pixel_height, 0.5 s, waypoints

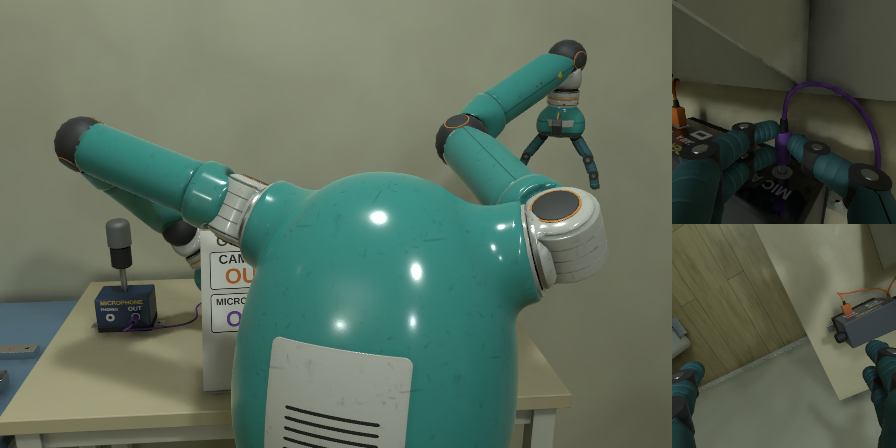R 437 344 1338, 0 100 0, -94 0 34, 126, tips 0 -75 146, 12 74 147, -12 74 147. L -198 641 1341, 53 85 3, -85 53 -5, 6, tips 0 11 145, 12 -12 146, -12 -12 146. Base. Camera 687, 0 31 95, 100 1 0

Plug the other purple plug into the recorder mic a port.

R554178343 L245310046501499500494t500473484i500523489m500521490 B500500500
